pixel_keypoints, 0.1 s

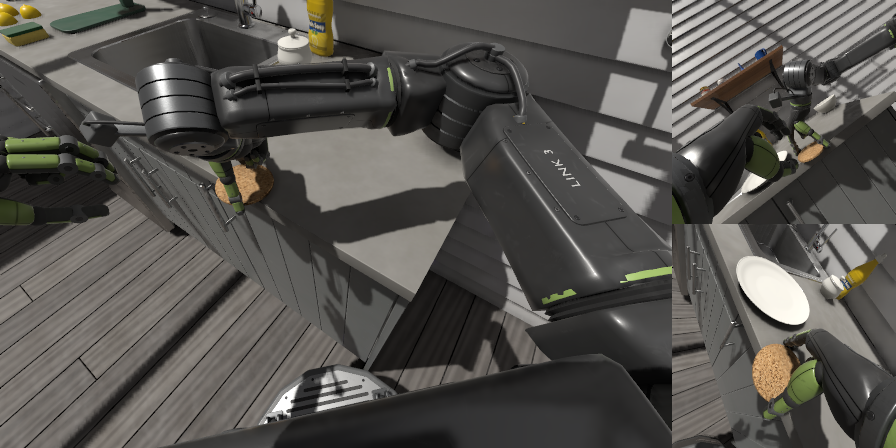R -160 -74 467, 0 58 82, -8 -81 58, 96, tips 13 -13 123, 24 106 124, 6 108 124, -10 41 62, -21 39 57. L -290 -39 333, 63 4 78, -53 76 39, 40, tips 15 -20 125, 23 -74 125, 6 -75 125, -10 -40 66, -22 -39 60. Camera 343, 0 -60 -80

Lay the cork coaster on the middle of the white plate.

R382341502402474499410401501t500501500i500501499m501502501r500500500l501500501 L113426502t500501500i500500500m500500500r500500499l500500500
